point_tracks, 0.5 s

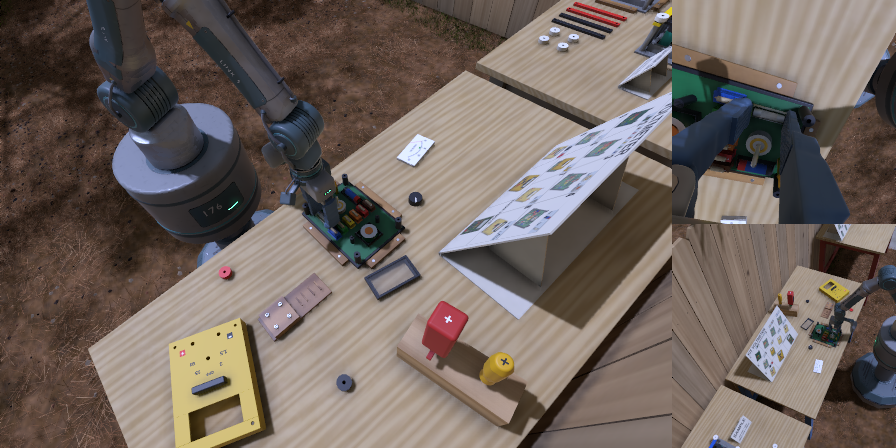R -41 -34 830, 11 52 85, -65 -61 45, 40. Base. Camera 697, -13 -53 -84
0: (308.2, 175.8, 0.728)
1: (325.4, 216.2, 0.817)
2: (309.1, 200.8, 0.844)
base: (0.000, 0.000, 0.000)

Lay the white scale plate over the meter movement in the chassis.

0: (304.9, 164.9, 0.702)
1: (322.8, 207.6, 0.791)
2: (306.1, 192.0, 0.818)
